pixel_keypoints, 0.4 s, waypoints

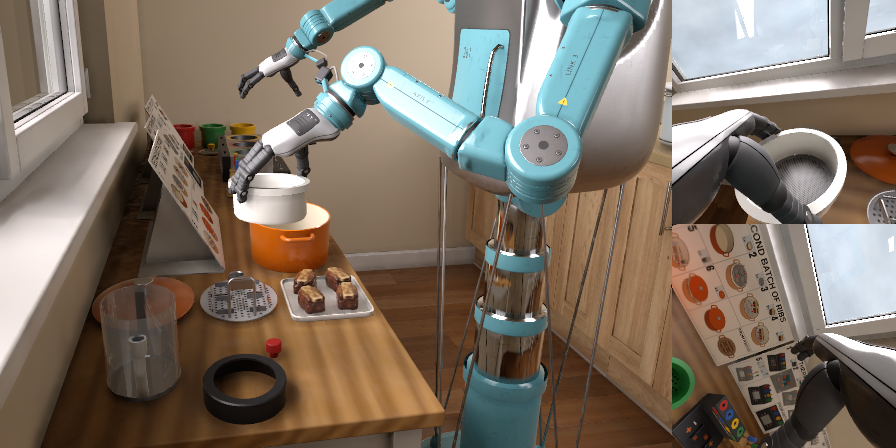R -176 -344 1712, -16 69 71, -95 7 -29, 96, tips 15 -29 113, 21 122 114, 4 123 115. L -102 -62 988, -33 74 58, 73 -20 66, 96, tips 15 16 121, 21 -110 121, 4 -105 125. Base. Camera 1269, 2 -95 -30

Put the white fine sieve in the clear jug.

R438250500t500500500i500500500m500500500 L410259437434362438362369464t498486503i499516504m501512501 B500501500
